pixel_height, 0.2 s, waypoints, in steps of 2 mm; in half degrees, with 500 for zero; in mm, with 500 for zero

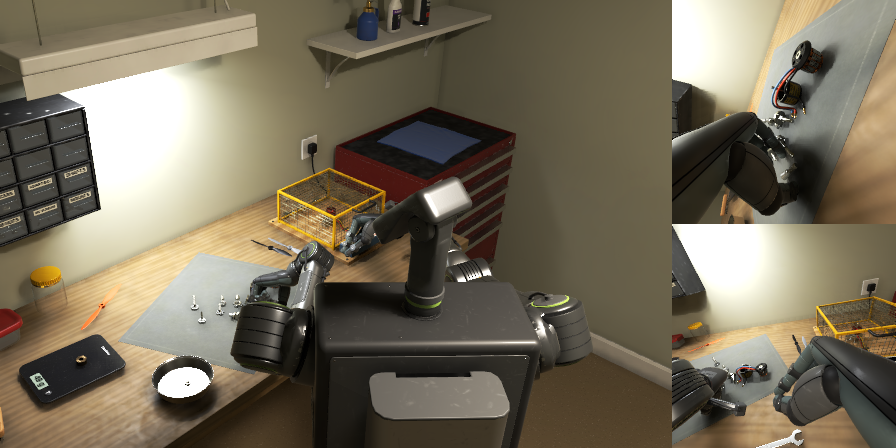R 68 1051 1675, -58 72 -38, -55 0 84, 0, tips 17 45 147, 22 59 149, 8 52 81, -12 49 72, -25 48 65. L -167 1199 1538, -31 85 -43, 81 0 -58, 23, tips 17 -29 147, 18 -87 148, 8 -52 85, -12 -47 76, -26 -48 67. Camera 2075, 2 50 87, 100 -4 0

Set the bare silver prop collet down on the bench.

R345249512500500500501t500503498i499503500m500500501r500501501l501500500 L261314442501500499503t501505500i500505501m500500503r500500502l500500502
